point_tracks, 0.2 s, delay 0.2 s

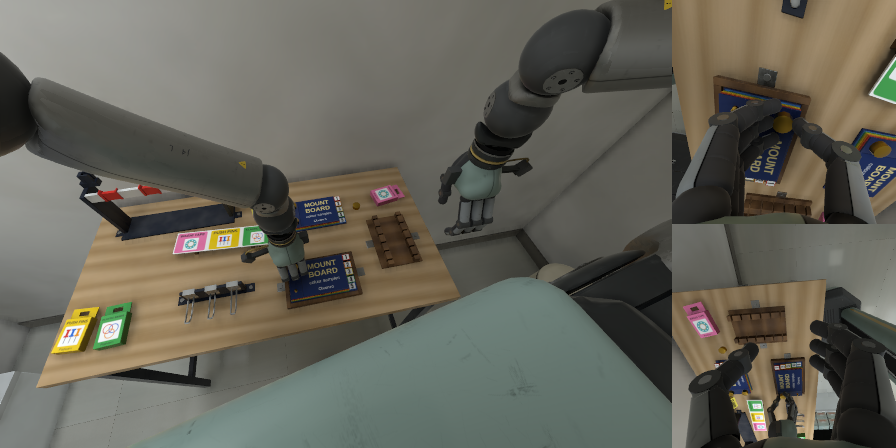R 245 -25 537, 0 57 82, 20 81 -56, 60, tips 0 -39 145, 23 38 146, 0 38 146, -23 38 146. L -114 109 662, 0 57 82, -35 -77 53, 20, tips 0 18 145, 23 -12 145, 0 -19 147, -23 -12 145. Base. Head -22 55. Camera 655, 0 -57 -82
0: (477.2, 169.1, 0.438)
1: (442.7, 197.2, 0.559)
2: (459.8, 226.6, 0.515)
3: (0.000, -0.039, 0.145)
4: (0.023, 0.038, 0.146)
5: (0.000, 0.038, 0.146)
6: (-0.023, 0.038, 0.146)
10: (283.7, 241.6, 0.563)
11: (289.2, 258.5, 0.672)
12: (293.2, 271.7, 0.651)
13: (0.000, 0.018, 0.145)
14: (0.023, -0.012, 0.145)
15: (0.000, -0.019, 0.147)
16: (-0.023, -0.012, 0.145)
base: (0.000, 0.000, 0.000)
head: (-0.380, 0.961)

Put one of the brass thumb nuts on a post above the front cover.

0: (477.4, 169.0, 0.438)
1: (442.8, 196.9, 0.559)
2: (460.0, 226.7, 0.514)
3: (0.000, -0.040, 0.145)
6: (-0.023, 0.039, 0.146)
10: (285.0, 242.3, 0.563)
11: (295.4, 262.0, 0.668)
12: (289.3, 269.2, 0.656)
13: (0.000, 0.010, 0.142)
15: (0.000, -0.008, 0.144)
